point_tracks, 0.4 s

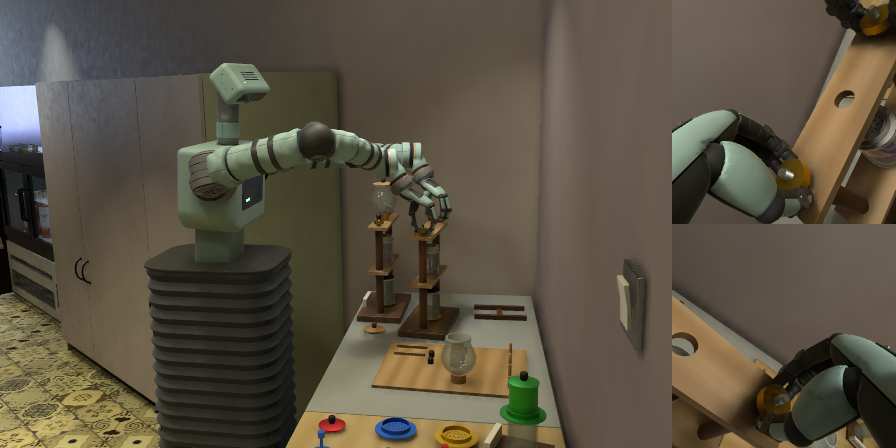R 234 13 1911, 3 98 19, 89 6 -45, 22, tips 12 22 104, 18 57 105, 3 56 105. L 291 -18 2067, 2 98 19, -75 -11 66, 22, tips 14 -22 104, 18 -57 105, 4 -56 105. Base. Camera 697, -3 -98 -20
0: (421.5, 183.6, 1.887)
1: (414.6, 227.3, 1.920)
2: (429.3, 228.2, 1.901)
3: (0.012, 0.022, 0.104)
4: (0.018, 0.057, 0.105)
5: (0.003, 0.056, 0.105)
10: (435.0, 175.8, 2.045)
11: (428.7, 215.9, 2.081)
12: (440.9, 217.5, 2.054)
13: (0.014, -0.022, 0.104)
14: (0.018, -0.057, 0.105)
15: (0.004, -0.056, 0.105)
base: (0.000, 0.000, 0.000)

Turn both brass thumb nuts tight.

0: (421.6, 183.3, 1.889)
1: (416.9, 227.1, 1.918)
2: (427.1, 227.7, 1.907)
4: (0.018, 0.056, 0.105)
10: (435.2, 175.5, 2.047)
11: (430.7, 215.9, 2.079)
12: (439.3, 216.9, 2.061)
14: (0.018, -0.056, 0.105)
